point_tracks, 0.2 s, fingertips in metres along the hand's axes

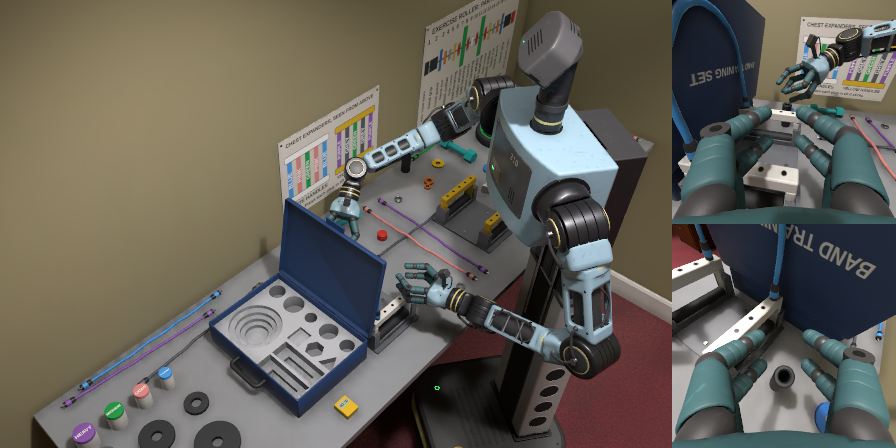R 0 59 1854, -25 95 -17, -97 -26 0, 38, tips 19 -27 131, 19 27 131, -19 28 131, -19 -28 131. L 180 137 1731, -81 -35 48, 59 -60 55, 24, tips 19 20 132, 19 -20 131, -19 -20 131, -19 20 131. Base. Camera 1447, 0 -73 -68
0: (345.6, 203.2, 1.875)
1: (345.0, 246.8, 1.854)
2: (324.7, 241.4, 1.854)
3 thumb: (0.019, -0.027, 0.131)
4 index: (0.019, 0.027, 0.131)
5 middle: (-0.019, 0.028, 0.131)
6 ring: (-0.019, -0.028, 0.131)
10: (445.3, 294.6, 1.674)
11: (408.9, 270.4, 1.743)
12: (399.9, 281.3, 1.719)
13 thumb: (0.019, 0.020, 0.132)
14 index: (0.019, -0.020, 0.131)
15 middle: (-0.019, -0.020, 0.131)
16 ring: (-0.019, 0.020, 0.131)
base: (0.000, 0.000, 0.000)

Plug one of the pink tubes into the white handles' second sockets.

0: (345.3, 203.7, 1.873)
1: (344.7, 247.3, 1.853)
2: (324.4, 242.0, 1.853)
10: (445.1, 295.3, 1.673)
11: (408.6, 271.1, 1.742)
12: (399.7, 282.0, 1.718)
15 middle: (-0.019, -0.020, 0.132)
16 ring: (-0.019, 0.021, 0.131)
base: (-0.012, -0.009, 0.002)
